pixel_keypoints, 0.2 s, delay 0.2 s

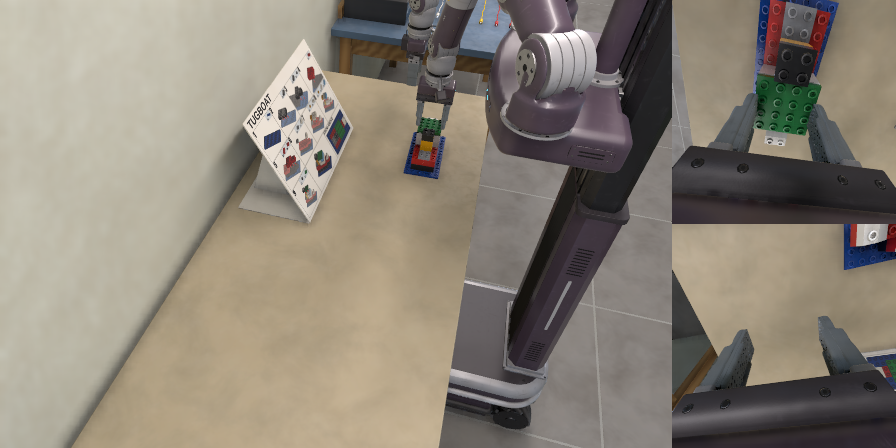R 232 -442 1605, -2 71 70, -27 67 -69, 72. L 261 -281 1486, -2 71 71, -97 -19 16, 57. Base. Camera 954, 2 -71 -71

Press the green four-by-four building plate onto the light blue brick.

R582219500579265500574288500 L599295506582350505604355506 B500500500
